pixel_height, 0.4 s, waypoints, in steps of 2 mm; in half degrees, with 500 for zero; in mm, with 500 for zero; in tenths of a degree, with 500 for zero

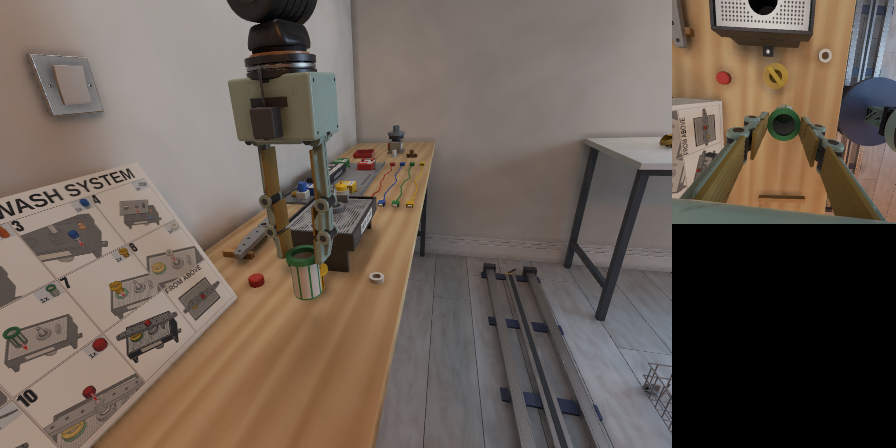R -68 222 460, 0 100 0, 92 0 -38, 54. Base. Camera 1162, -3 39 92, 100 7 0

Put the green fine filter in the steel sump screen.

R311188496500445500498 B500500500
